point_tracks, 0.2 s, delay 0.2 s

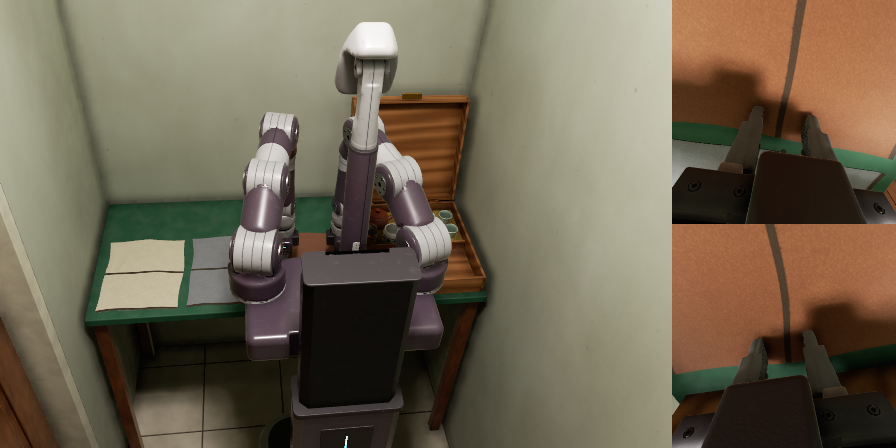R 11 110 1894, -7 75 66, -12 -66 74, 39. L -160 113 1875, -6 75 66, 12 66 -74, 42. Base. Camera 1350, 6 -75 -66
0: (341.6, 229.8, 1.815)
1: (339.9, 266.2, 1.872)
2: (337.5, 252.5, 1.916)
10: (281.7, 231.3, 1.795)
11: (282.3, 268.3, 1.852)
12: (281.1, 253.7, 1.898)
base: (0.000, 0.000, 0.000)

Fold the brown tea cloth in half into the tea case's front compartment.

0: (341.3, 230.7, 1.818)
1: (339.7, 267.0, 1.875)
2: (337.3, 253.3, 1.919)
10: (281.7, 232.5, 1.798)
11: (282.3, 269.4, 1.855)
12: (281.0, 254.8, 1.900)
